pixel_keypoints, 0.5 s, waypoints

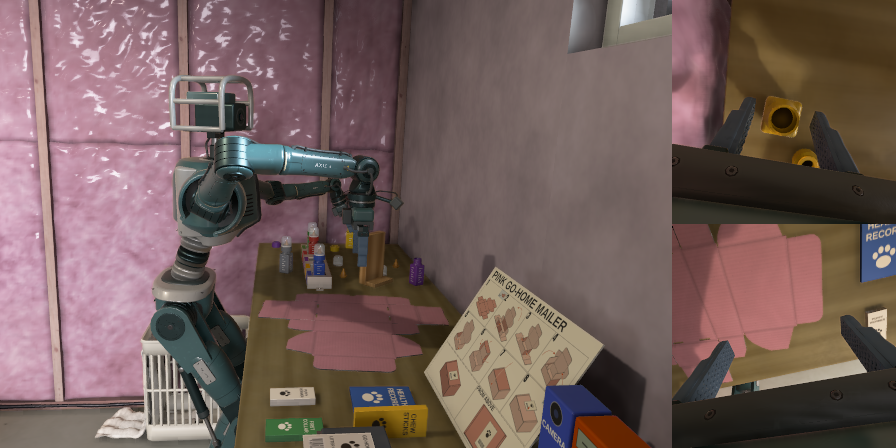R 57 75 1315, -4 98 21, 6 21 -98, 110. L 66 18 2407, 39 90 19, 0 20 -98, 57. Base. Camera 1424, 4 -98 -21

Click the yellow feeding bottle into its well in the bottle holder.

R524472500 L503478503514517503513512503 B500500500
